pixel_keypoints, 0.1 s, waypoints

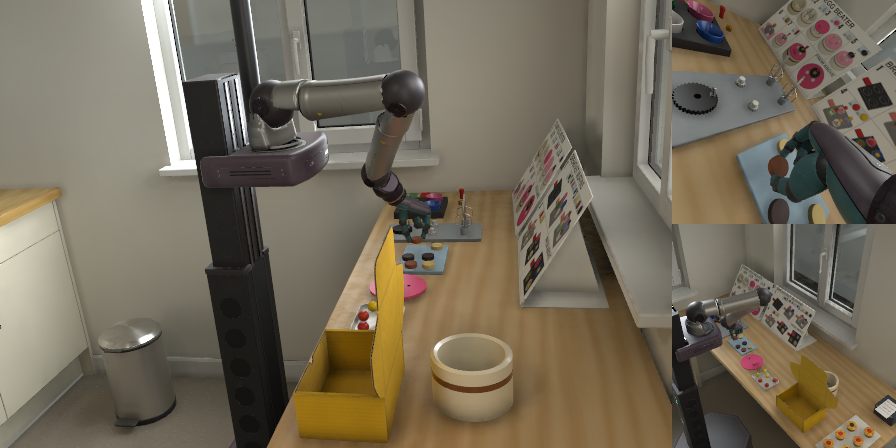R 226 34 1877, 10 94 32, 94 -20 29, 16, tips 15 25 125, 15 69 125, 7 44 69, -10 41 61, -22 40 55. Base. Camera 719, -10 -94 -32

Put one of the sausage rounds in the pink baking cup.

R578421518577482517583479517t500504499i500496499m500500500r500500500l500500500 B500500500
